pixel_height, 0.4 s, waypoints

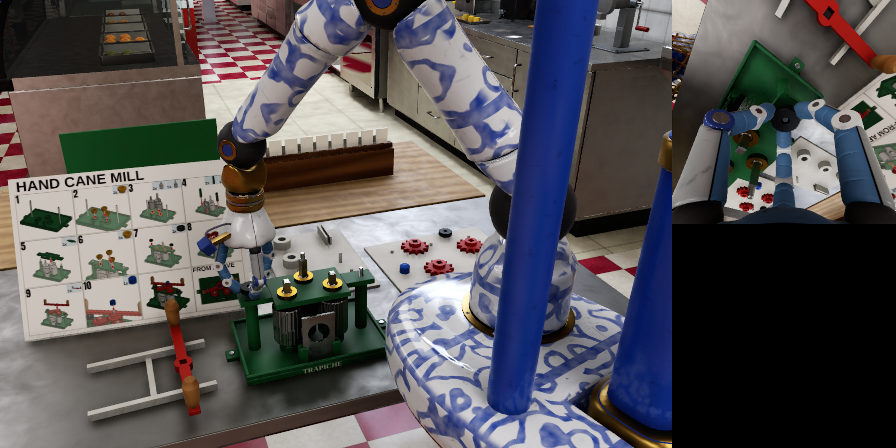R -151 549 875, -2 100 -1, -43 0 90, 23, tips 0 -19 145, 18 11 146, -17 10 145. Base. Camera 689, -1 44 90, 100 1 0

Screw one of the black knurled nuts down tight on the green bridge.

R248286138500609500486t501520489i468483477m528487483 B499500500
